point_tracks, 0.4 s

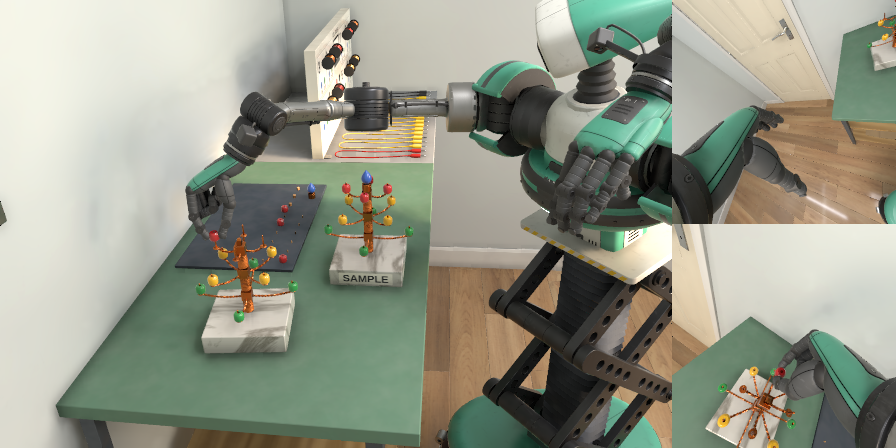R -213 13 1072, 7 97 23, -100 7 0, 5, tips 16 32 124, 16 60 125, 7 45 63, -10 42 56, -22 42 51. L 311 -25 750, 6 88 47, 86 -29 43, 96, tips 15 12 123, 21 -106 124, 4 -106 125, -13 -107 122, -28 -104 102. Base. Camera 1537, -6 -88 -47
0: (204.5, 162.2, 1.044)
1: (219.5, 230.3, 1.072)
2: (205.3, 231.2, 1.072)
3: (0.016, 0.032, 0.124)
4: (0.016, 0.060, 0.125)
5: (0.007, 0.045, 0.063)
6: (-0.010, 0.042, 0.056)
7: (-0.022, 0.042, 0.051)
10: (605.3, 107.1, 0.694)
11: (622.0, 190.1, 0.775)
12: (557.1, 216.0, 0.725)
13: (0.015, 0.012, 0.123)
14: (0.021, -0.106, 0.124)
15: (0.004, -0.106, 0.125)
16: (-0.013, -0.107, 0.122)
17: (-0.028, -0.104, 0.102)
base: (0.000, 0.000, 0.000)

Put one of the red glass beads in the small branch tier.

0: (204.5, 163.3, 1.046)
1: (218.1, 231.4, 1.073)
2: (206.7, 232.2, 1.073)
3: (0.018, 0.044, 0.121)
4: (0.017, 0.049, 0.122)
5: (0.007, 0.044, 0.063)
6: (-0.010, 0.043, 0.055)
7: (-0.021, 0.041, 0.051)
10: (605.3, 106.9, 0.694)
11: (622.0, 189.9, 0.775)
12: (557.1, 215.8, 0.726)
